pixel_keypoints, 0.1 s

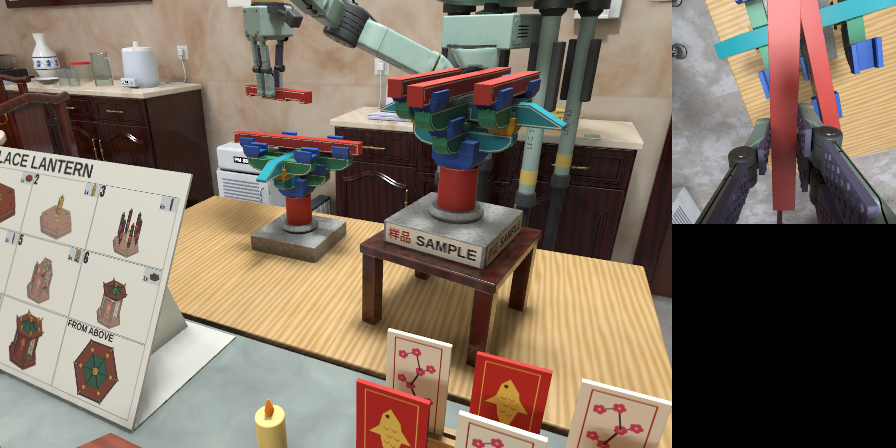R -131 -281 940, 0 92 39, -67 29 -69, 19. Base. Camera 421, -2 -92 -39

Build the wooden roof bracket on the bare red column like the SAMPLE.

R453214489461308488452311492
